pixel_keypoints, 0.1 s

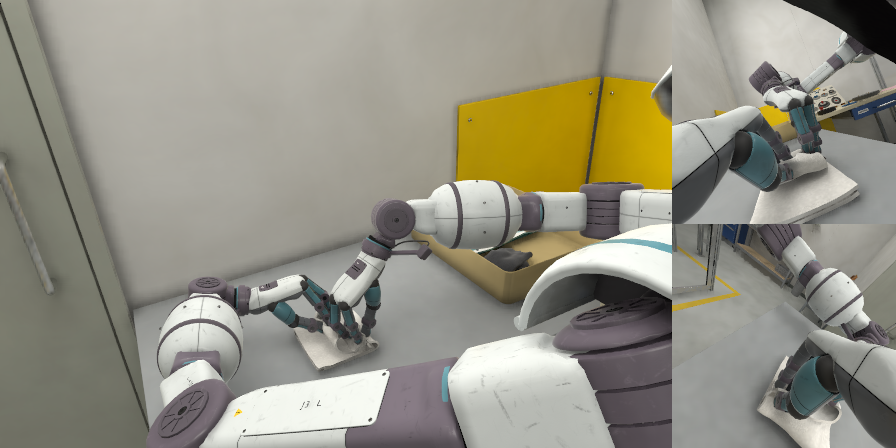R 45 228 1024, 7 90 42, -84 28 -47, 6, tips 21 38 154, 30 63 155, 5 65 155. L -25 211 1060, 74 61 28, -64 77 2, 0, tips 22 -44 153, 31 -64 155, 8 -62 155. Base. Camera 704, -8 -90 -44

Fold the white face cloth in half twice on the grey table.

R518584499523655497516660499t504538485i498476489m501488494 L445596500t503465485i497523489m500512493 B500500500
